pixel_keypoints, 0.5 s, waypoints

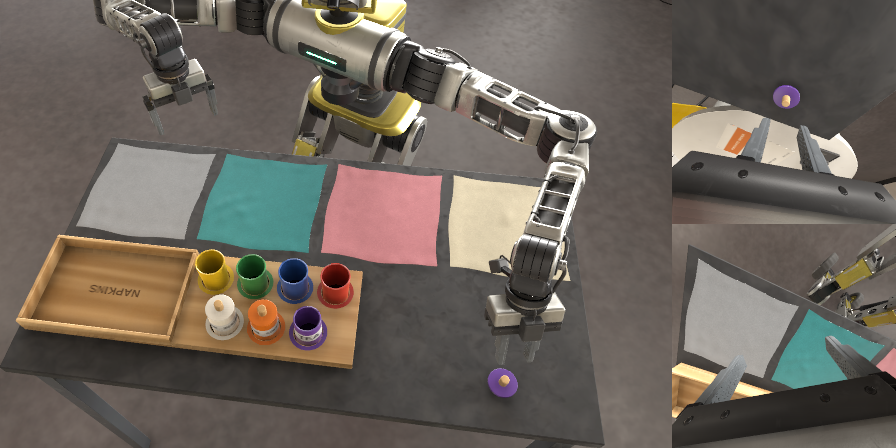R -319 -226 1163, 0 57 82, 87 -40 28, 110. L 306 223 930, 3 83 56, 100 -7 4, 39. Base. Camera 1003, 0 -57 -82

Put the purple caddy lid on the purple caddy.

L677657566682726561651730561 B500500500
